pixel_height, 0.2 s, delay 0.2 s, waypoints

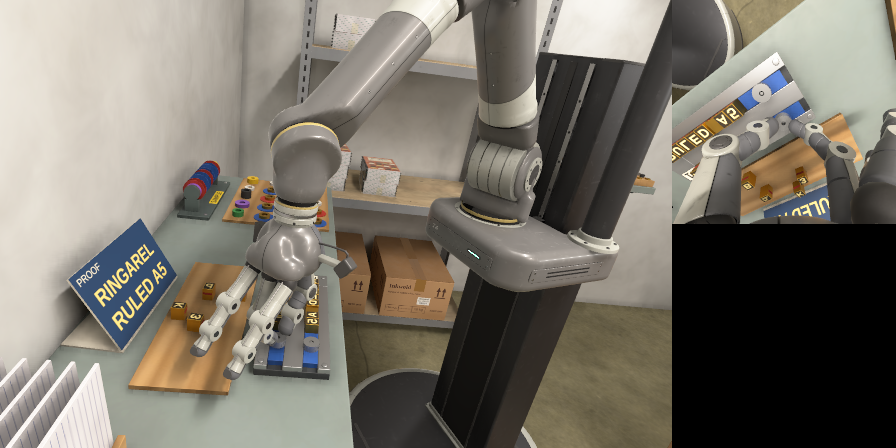R -36 409 531, -4 100 -6, -55 -7 -83, 12, tips 0 -19 176, 30 124 157, 0 16 178, -30 125 157. Base. Camera 463, 5 39 92, 99 -13 0

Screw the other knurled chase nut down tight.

R277328050500596500501t500500501i500501500m500501501r500500501 B500500500
